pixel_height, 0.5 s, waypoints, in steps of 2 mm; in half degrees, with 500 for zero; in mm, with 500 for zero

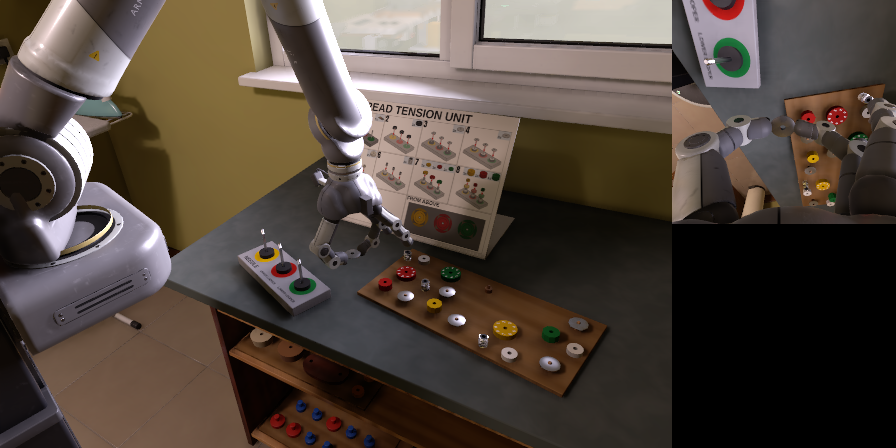R -16 552 795, 1 100 0, 82 -1 57, 26, tips 0 -27 158, 30 110 168, 0 22 160, -30 110 168. Camera 1406, -5 51 86, 100 9 0

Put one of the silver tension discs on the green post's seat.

R299256428500500501485t500502499i500500500m500497500r500500500
